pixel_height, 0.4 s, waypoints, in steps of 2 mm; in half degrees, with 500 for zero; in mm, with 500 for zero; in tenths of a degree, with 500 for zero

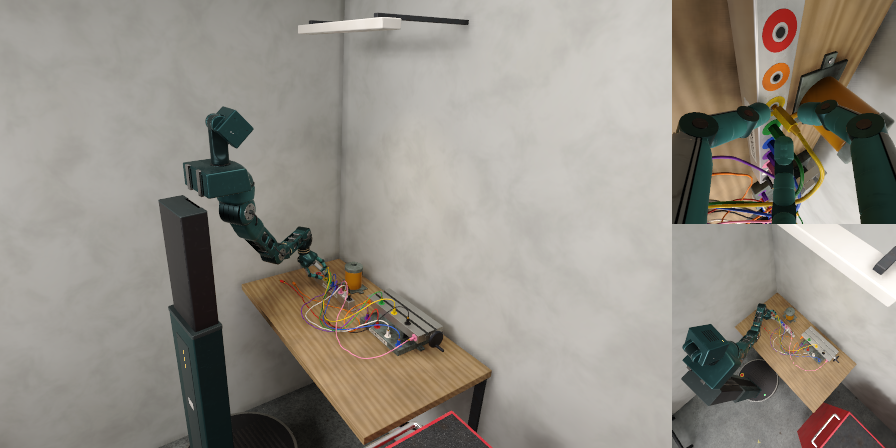R -44 1021 1866, 66 75 2, 75 -66 2, 29, tips 0 -23 153, 20 11 153, -19 11 153. Base. Camera 1940, 1 37 93, 100 -2 0

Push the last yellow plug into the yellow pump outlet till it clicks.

R323272463500500500498t500501500i500500500m500500500 B500500500
